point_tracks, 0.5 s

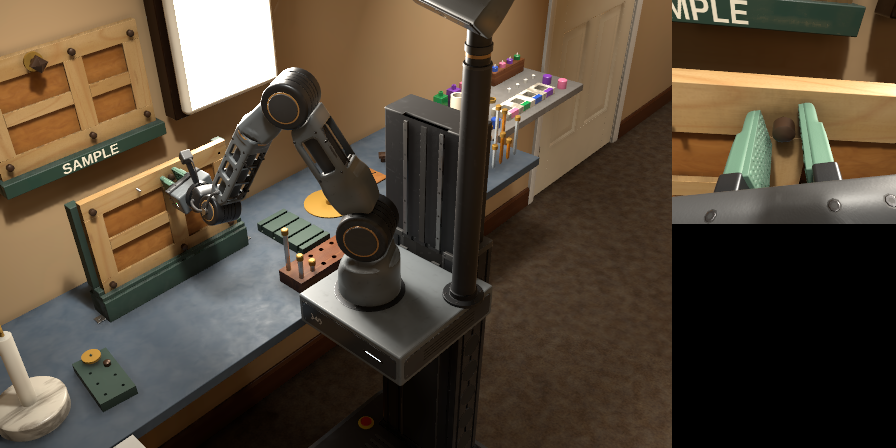R -389 -106 1728, -70 -37 61, 67 -62 40, 25. Base. Camera 1964, -5 -83 -56
0: (201.4, 196.2, 1.655)
1: (164.2, 184.4, 1.719)
2: (178.8, 173.0, 1.737)
base: (0.000, 0.000, 0.000)

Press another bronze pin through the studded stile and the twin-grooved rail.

0: (206.1, 197.8, 1.640)
1: (168.4, 185.5, 1.704)
2: (183.1, 174.0, 1.722)
base: (0.000, 0.000, -0.001)
